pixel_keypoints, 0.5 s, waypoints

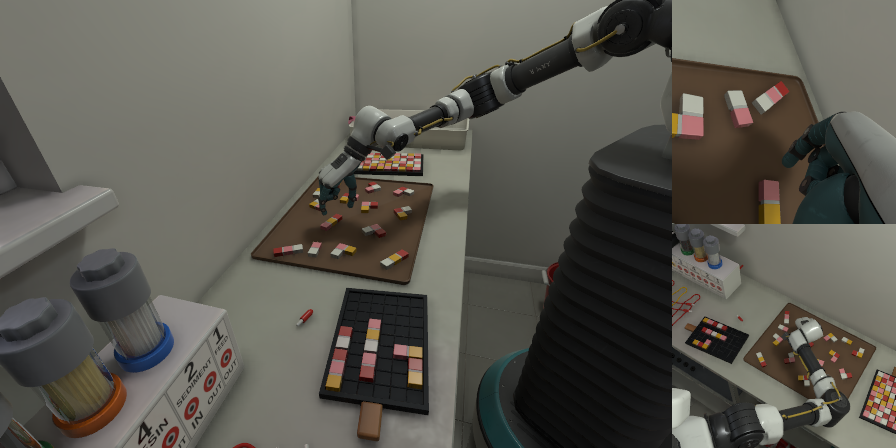R 4 -44 920, 2 81 59, -90 27 -35, 39, tips 15 10 125, 15 84 125, 7 44 75, -10 40 66, -21 40 59. Base. Camera 526, -7 -84 -53

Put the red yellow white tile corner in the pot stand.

R493384665504433658485434681t500500500i500500501m500500500r500500500l499500500 B500500500
